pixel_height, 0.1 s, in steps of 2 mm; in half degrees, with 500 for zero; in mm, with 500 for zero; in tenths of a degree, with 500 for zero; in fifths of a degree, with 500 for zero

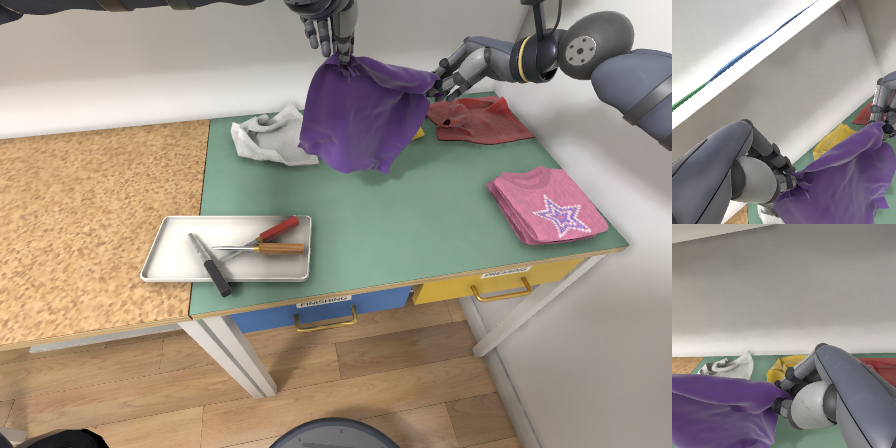R 165 294 529, -71 70 8, 2 -8 100, 0, tips 15 41 124, 25 48 125, 5 48 126, -13 47 121, -28 49 109. L 13 210 479, 11 94 33, -6 34 -94, 0, tips 14 -40 125, 19 -53 126, 4 -50 125, -12 -47 122, -28 -49 109. Base. Head 5 52. Camera 1343, 0 79 62, 100 0 0

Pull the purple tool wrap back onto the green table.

R440079532503501494500t502521491i495488495m500494496r500500500l501500500 L344053563499512496501t503476490i500515494m501505497r500499500l500500500 B500500500
